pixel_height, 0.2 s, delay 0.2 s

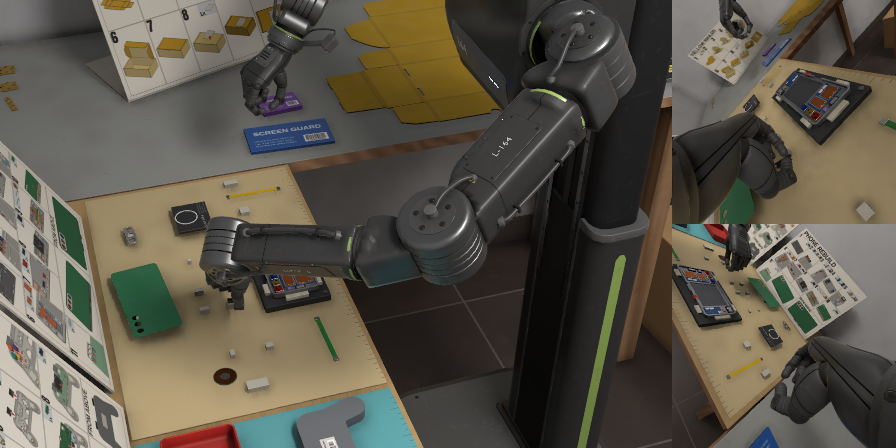R -120 957 1554, 0 100 0, -78 0 -63, 1, tips 14 29 91, 15 50 92, 5 36 62, -8 34 55, -18 33 50. L -146 1049 1169, 0 100 -2, 16 -2 -99, 0, tips 14 -31 91, 16 -46 92, 6 -36 60, -8 -34 53, -18 -33 48. Base. Camera 1084, 0 61 79, 100 0 0

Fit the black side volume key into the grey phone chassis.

R266111126500500500500t500500500i500500500m500500500l500500500 L252287039496461503500t501498499i501502499m500500500r500500500l500500500 B500500500
